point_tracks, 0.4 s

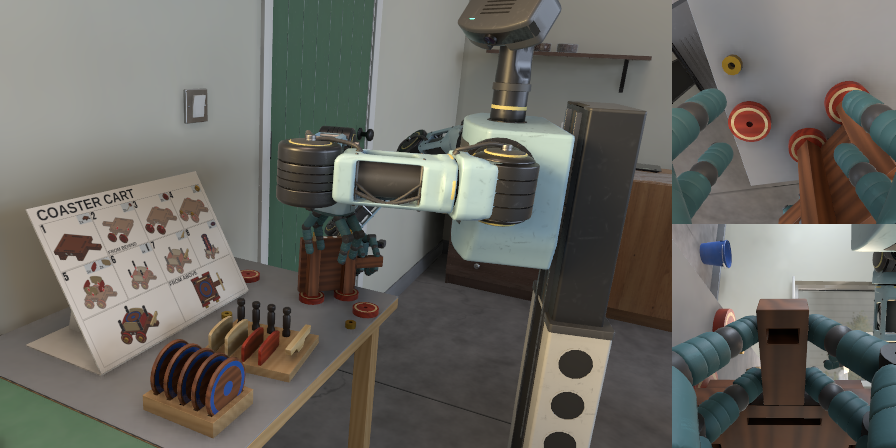R 76 87 1327, 29 30 -91, 7 -95 -29, 19, tips 18 -18 130, 19 17 130, -19 17 130, -19 -18 130. L -10 55 1157, -5 96 27, -80 -20 57, 66, tips 19 41 131, 19 -41 131, -19 -41 131, -19 41 131. Base. Camera 533, 5 -96 -28
0: (351.2, 243.0, 1.437)
1: (366.4, 267.4, 1.333)
2: (367.9, 252.0, 1.322)
3: (0.018, -0.018, 0.130)
4: (0.019, 0.017, 0.130)
5: (-0.019, 0.017, 0.130)
6: (-0.019, -0.018, 0.130)
10: (333.2, 192.6, 1.125)
11: (314.1, 244.8, 1.181)
12: (346.9, 254.3, 1.132)
13: (0.019, 0.041, 0.131)
14: (0.019, -0.041, 0.131)
15: (-0.019, -0.041, 0.131)
16: (-0.019, 0.041, 0.131)
base: (0.000, 0.000, 0.000)

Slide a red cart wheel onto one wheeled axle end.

0: (351.2, 243.1, 1.437)
1: (366.6, 264.7, 1.331)
2: (367.5, 255.2, 1.324)
3: (0.018, 0.007, 0.118)
4: (0.020, -0.021, 0.105)
5: (-0.020, -0.021, 0.105)
6: (-0.020, 0.020, 0.105)
10: (365.1, 221.6, 1.167)
11: (342.4, 272.2, 1.213)
12: (381.1, 278.5, 1.189)
